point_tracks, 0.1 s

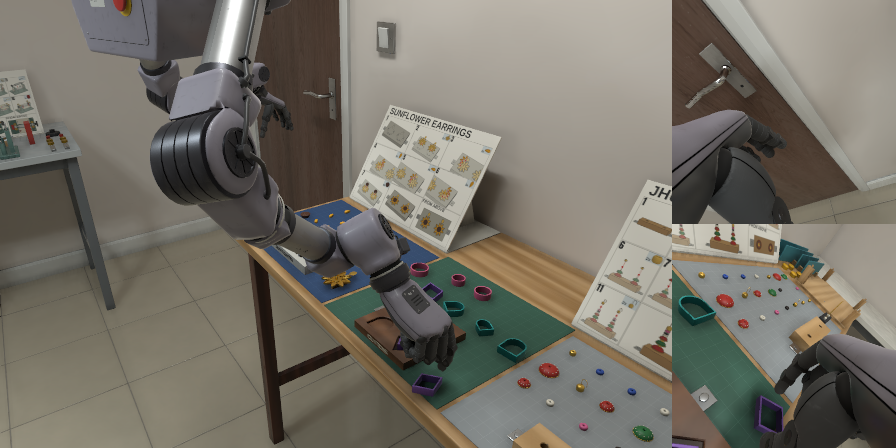R 144 217 824, 3 90 44, 76 27 -60, 25, tips 15 19 125, 23 74 126, 5 43 74, -11 40 66, -27 38 59. L -197 -309 1679, 3 90 44, -67 34 -66, 96, tips 15 12 123, 26 -105 124, 5 -106 125, -16 -106 122, -40 -102 103. Base. Camera 614, -3 -90 -44
0: (427.7, 295.0, 0.771)
1: (412.2, 351.4, 0.837)
2: (435.9, 363.0, 0.811)
3: (0.015, 0.019, 0.125)
4: (0.023, 0.074, 0.126)
5: (0.005, 0.043, 0.074)
6: (-0.011, 0.040, 0.066)
7: (-0.027, 0.038, 0.059)
10: (272.3, 92.5, 1.626)
11: (261.7, 133.2, 1.641)
12: (288.1, 125.5, 1.717)
13: (0.015, 0.012, 0.123)
14: (0.026, -0.105, 0.124)
15: (0.005, -0.106, 0.125)
16: (-0.016, -0.106, 0.122)
17: (-0.040, -0.102, 0.103)
base: (0.000, 0.000, 0.000)

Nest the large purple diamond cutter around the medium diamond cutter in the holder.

0: (430.7, 303.5, 0.760)
1: (415.0, 359.7, 0.826)
2: (438.6, 372.4, 0.799)
10: (272.3, 92.3, 1.627)
11: (261.7, 133.1, 1.641)
12: (288.1, 125.3, 1.718)
